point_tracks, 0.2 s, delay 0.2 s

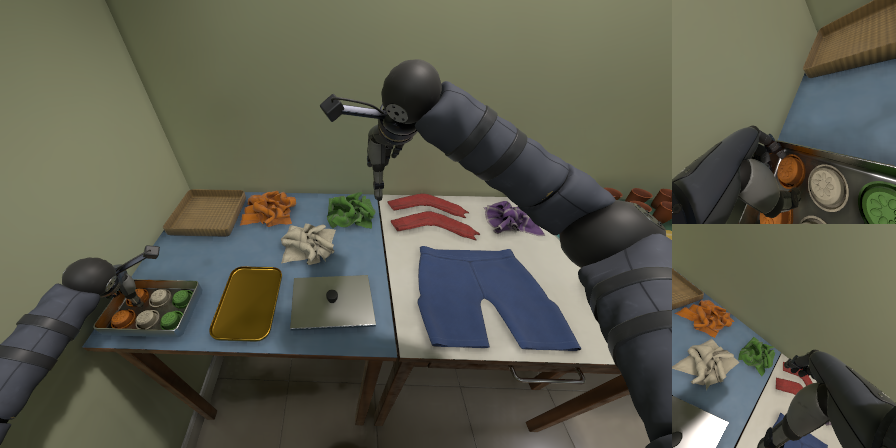R 81 -96 557, 0 73 68, 1 -68 73, 96, tips 15 -12 123, 21 106 124, 4 106 125, -13 107 122, -28 104 102. L -510 181 694, 0 73 69, 70 49 -52, 29, tips 15 -17 124, 15 -78 125, 6 -43 74, -10 -41 65, -22 -40 59. Base. Head 0 43. Camera 634, 0 -73 -68
0: (381.6, 117.2, 0.475)
1: (377.7, 193.0, 0.515)
2: (372.2, 161.0, 0.600)
3: (0.015, -0.012, 0.123)
4: (0.021, 0.106, 0.124)
5: (0.004, 0.106, 0.125)
6: (-0.013, 0.107, 0.122)
7: (-0.028, 0.104, 0.102)
10: (106.9, 264.7, 0.611)
11: (136.9, 300.4, 0.681)
12: (130.8, 288.3, 0.706)
13: (0.015, -0.017, 0.124)
14: (0.015, -0.078, 0.125)
15: (0.006, -0.043, 0.074)
16: (-0.010, -0.041, 0.065)
17: (-0.022, -0.040, 0.059)
base: (0.000, 0.000, 0.000)
head: (0.009, 0.754)

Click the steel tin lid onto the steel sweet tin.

10: (101.8, 259.1, 0.598)
11: (133.0, 296.1, 0.668)
12: (126.9, 284.0, 0.693)
14: (0.015, -0.077, 0.125)
15: (0.006, -0.044, 0.074)
16: (-0.010, -0.040, 0.065)
17: (-0.021, -0.039, 0.060)
